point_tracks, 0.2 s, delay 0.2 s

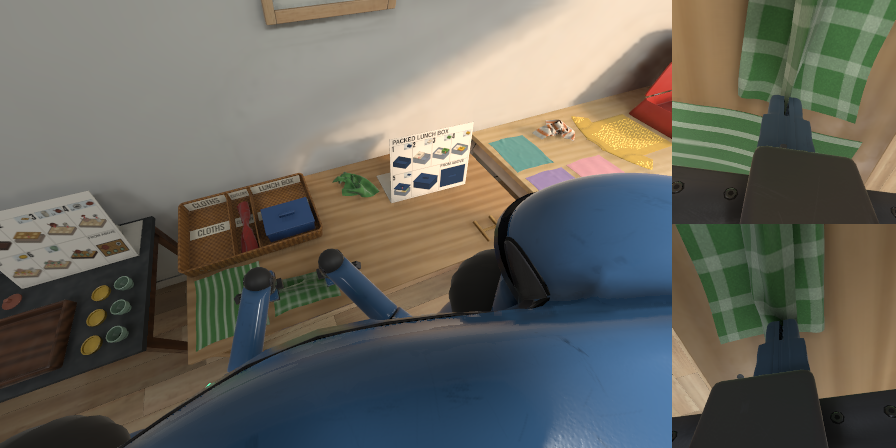R -24 199 855, -4 40 91, -30 -88 37, 1. L -226 248 829, -4 40 91, 30 88 -37, 2. Base. Camera 1656, 0 -52 -85
0: (329.4, 268.2, 0.745)
1: (329.6, 277.7, 0.851)
2: (327.9, 272.3, 0.859)
10: (266.2, 285.1, 0.719)
11: (274.6, 293.0, 0.825)
12: (273.4, 287.1, 0.833)
base: (0.000, 0.000, 0.000)

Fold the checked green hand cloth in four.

0: (332.3, 280.2, 0.755)
1: (331.8, 287.2, 0.863)
2: (330.3, 282.2, 0.870)
10: (269.2, 296.7, 0.727)
11: (277.0, 301.9, 0.835)
12: (275.9, 296.5, 0.842)
